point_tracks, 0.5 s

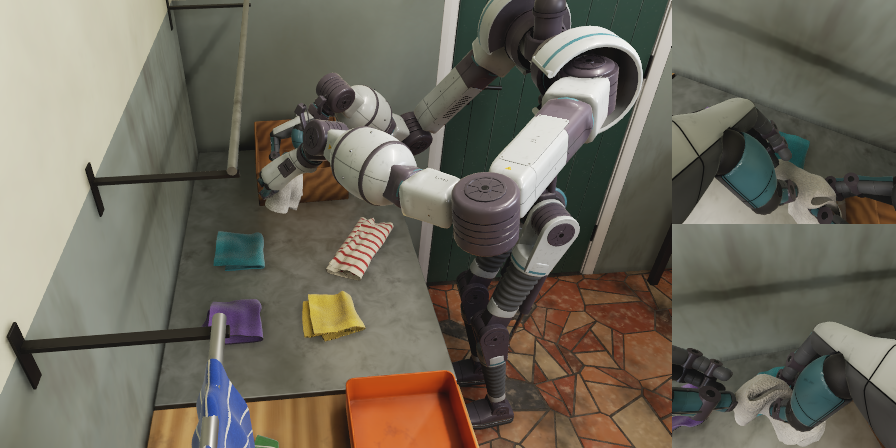R -142 -148 1598, -11 99 8, -94 -13 33, 8, tips 23 38 154, 32 66 155, 6 67 155. L -146 -117 1512, -9 12 99, 81 -57 14, 30, tips 21 -32 153, 30 -82 155, 6 -83 154. Base. Camera 1913, -1 -80 -60
0: (288.2, 125.5, 1.588)
1: (288.2, 169.7, 1.593)
2: (278.9, 168.7, 1.602)
3: (0.023, 0.038, 0.154)
4: (0.032, 0.066, 0.155)
5: (0.006, 0.067, 0.155)
10: (278.3, 168.1, 1.393)
11: (286.7, 172.6, 1.515)
12: (270.9, 183.3, 1.509)
13: (0.021, -0.032, 0.153)
14: (0.030, -0.082, 0.155)
15: (0.006, -0.083, 0.154)
base: (0.000, 0.000, 0.000)

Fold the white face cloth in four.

0: (286.5, 124.9, 1.584)
1: (286.4, 169.2, 1.599)
2: (279.8, 168.5, 1.605)
3: (0.024, 0.066, 0.144)
4: (0.029, 0.048, 0.147)
5: (0.006, 0.057, 0.150)
10: (278.4, 167.3, 1.387)
11: (288.5, 170.8, 1.510)
12: (269.4, 183.8, 1.501)
13: (0.022, -0.027, 0.153)
14: (0.030, -0.088, 0.154)
15: (0.006, -0.088, 0.154)
